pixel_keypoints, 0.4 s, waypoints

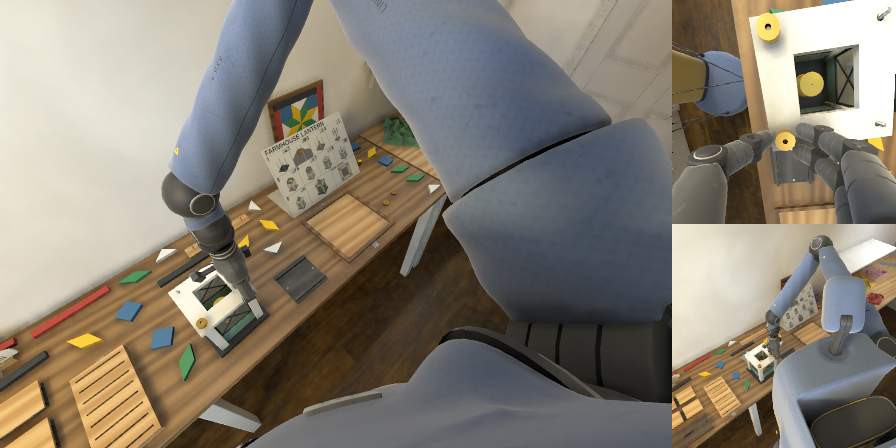R -249 171 760, 0 63 78, -58 -63 51, 26, tips 0 -25 177, 15 24 178, -15 23 178. Base. Camera 901, 0 -64 -77

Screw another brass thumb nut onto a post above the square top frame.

R395559497410601500405586494t500505500i500496501m500496501 B500500500
